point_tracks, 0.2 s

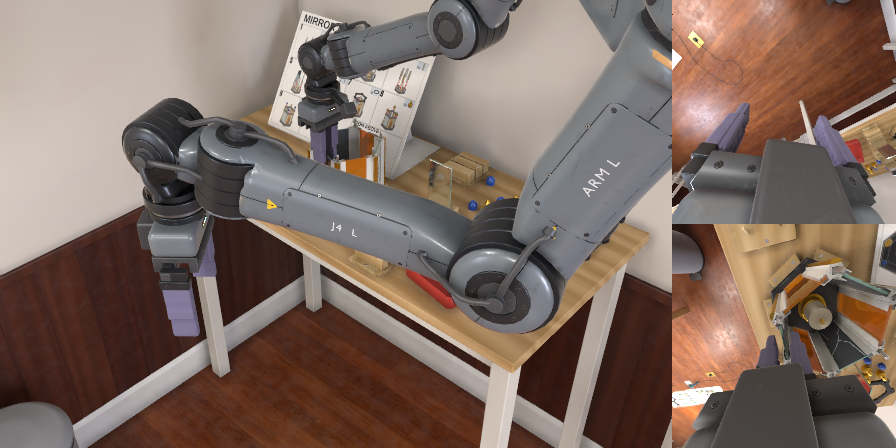R -22 -144 1503, 3 81 58, 70 -43 57, 20. L -167 84 872, 3 81 58, 5 -58 81, 94. Base. Camera 917, -3 -81 -58
0: (321.8, 98.5, 1.433)
1: (316.9, 155.9, 1.492)
2: (330.9, 148.6, 1.514)
10: (178.9, 210.7, 0.802)
11: (203.5, 263.7, 0.918)
12: (183.7, 327.8, 0.826)
base: (0.000, 0.000, 0.000)

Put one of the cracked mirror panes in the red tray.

0: (322.1, 105.3, 1.443)
1: (317.1, 162.0, 1.501)
2: (331.0, 154.7, 1.524)
